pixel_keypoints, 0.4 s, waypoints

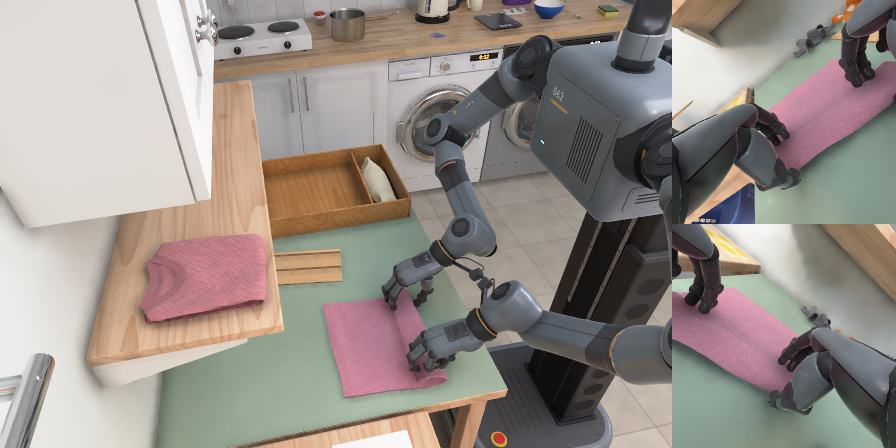R 163 183 1103, -13 80 59, -98 -1 -21, 42, tips 17 18 123, 26 76 125, 6 76 125, -13 40 67. L 198 285 979, -12 76 64, 98 -2 20, 48, tips 17 -15 124, 26 -79 125, 6 -79 125, -13 -40 67. Base. Camera 1699, -5 -77 -64

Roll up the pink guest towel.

R582558500579614499558615500t500506499i500497499m500497499r500499500 L611648501607700500580703501t500494499i500503499m500503499r500499499
